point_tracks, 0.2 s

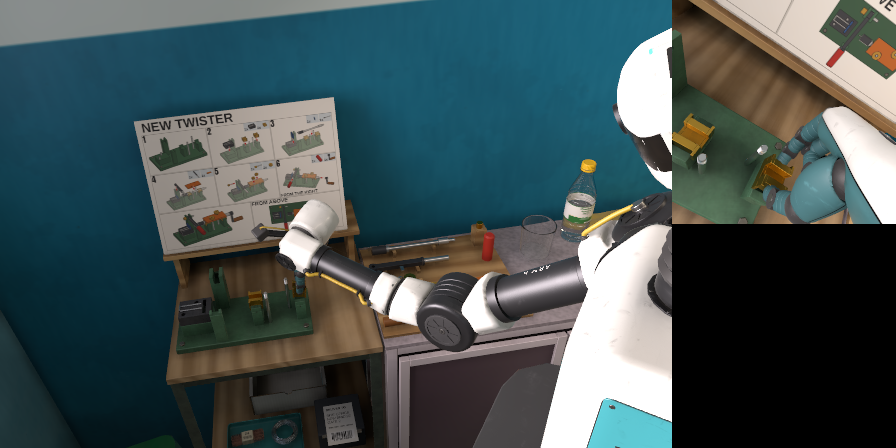R -79 128 1219, -5 90 44, -15 -44 89, 13, tips 16 27 124, 16 64 125, 6 45 63, -11 43 56, -22 42 51. Base. Camera 911, -7 -81 -59
0: (299.9, 232.7, 1.166)
1: (299.1, 286.1, 1.205)
2: (297.8, 278.0, 1.234)
3: (0.016, 0.027, 0.124)
4: (0.016, 0.064, 0.125)
5: (0.006, 0.045, 0.063)
6: (-0.011, 0.043, 0.056)
7: (-0.022, 0.042, 0.051)
base: (0.000, 0.000, 0.000)

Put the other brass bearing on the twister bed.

0: (296.9, 233.8, 1.162)
1: (297.7, 284.6, 1.211)
2: (296.9, 279.3, 1.228)
3: (0.018, 0.045, 0.119)
4: (0.018, 0.049, 0.120)
6: (-0.010, 0.043, 0.056)
7: (-0.021, 0.042, 0.051)
